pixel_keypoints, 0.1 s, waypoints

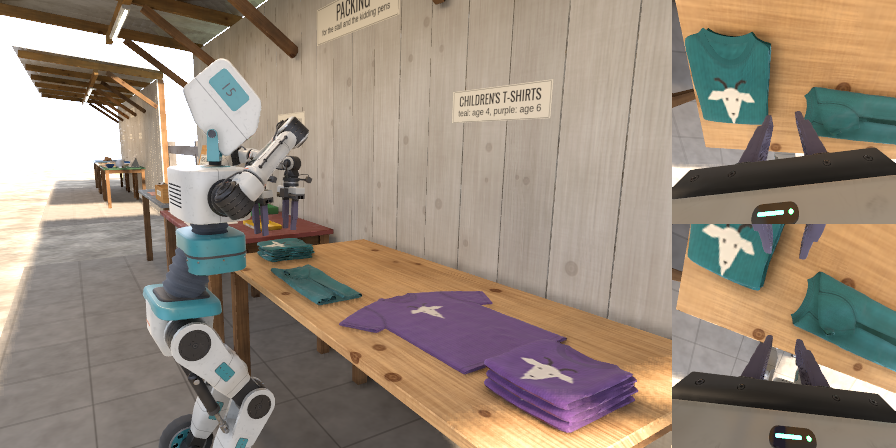R -291 30 1790, 5 97 22, 69 13 -71, 42. L -193 9 1908, -5 99 13, 69 13 -71, 42. Base. Camera 506, 0 -98 -18

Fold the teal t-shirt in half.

R422465500421508500430512500 L454459500457503500448500500 B506499415
